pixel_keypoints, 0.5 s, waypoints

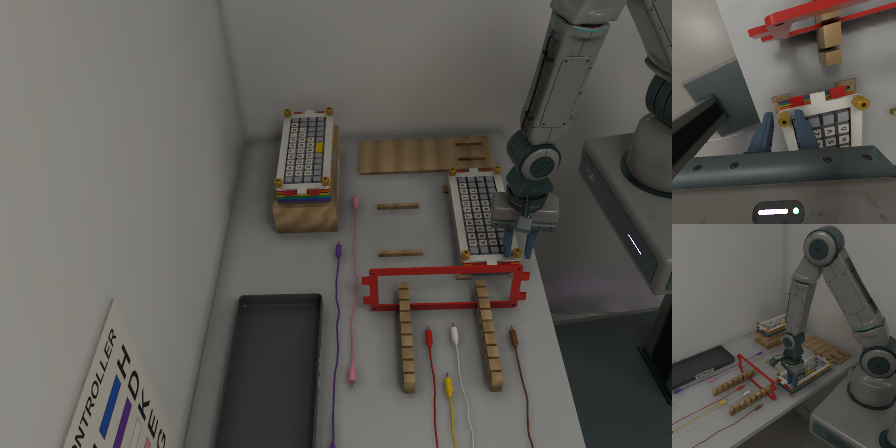R 335 48 1271, 7 73 68, -98 -7 17, 26. Base. Camera 980, -7 -73 -68

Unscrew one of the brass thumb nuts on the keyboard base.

R687464501685549491673525510 B500500501
